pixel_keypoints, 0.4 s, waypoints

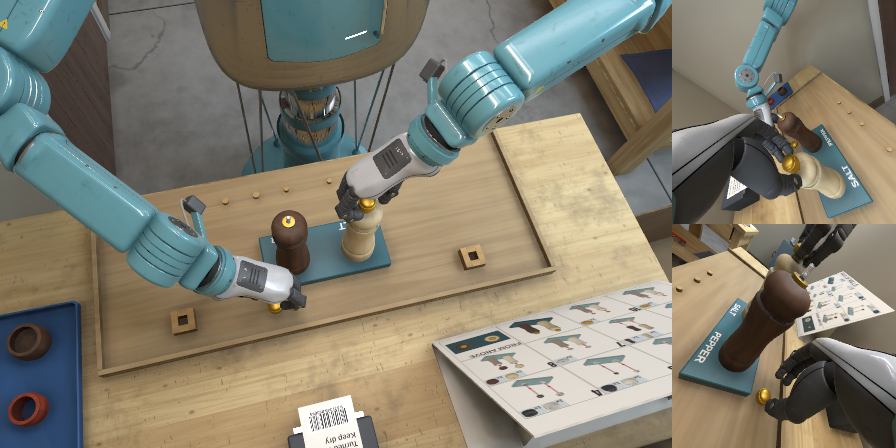R -100 111 765, -3 41 91, 99 14 -3, 31, tips 15 24 125, 23 70 125, 6 70 125. L 47 -29 692, -2 41 91, 91 -38 19, 28, tips 15 -25 124, 24 -69 126, 7 -68 125. Base. Camera 819, 4 -41 -91

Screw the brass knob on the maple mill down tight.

R427569500417603500452610500t500500501i500500500m500499500 L541397500541444507522486493t500500500i500500500m500499500 B500500500
